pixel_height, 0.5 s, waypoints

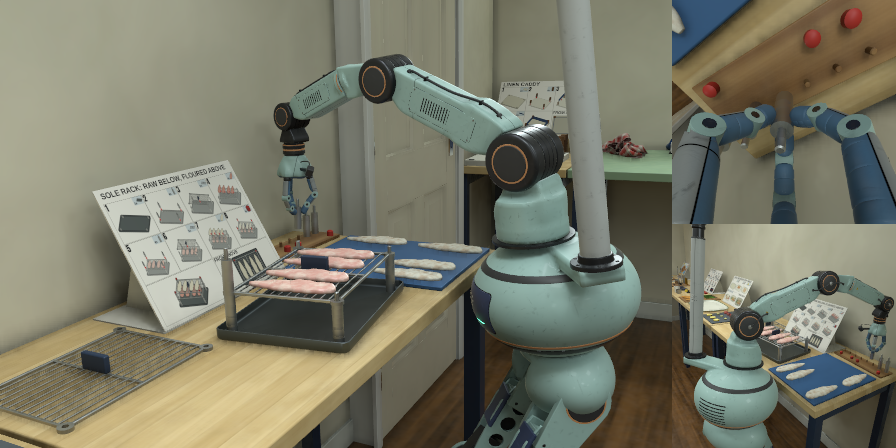R -122 397 1895, 0 100 0, -100 0 2, 14, tips 0 -17 145, 12 7 144, -12 7 144. Base. Camera 495, -1 23 97, 100 4 0

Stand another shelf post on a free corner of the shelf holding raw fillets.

R300201143500500500486t500513494i485491491m515491491 B500500500
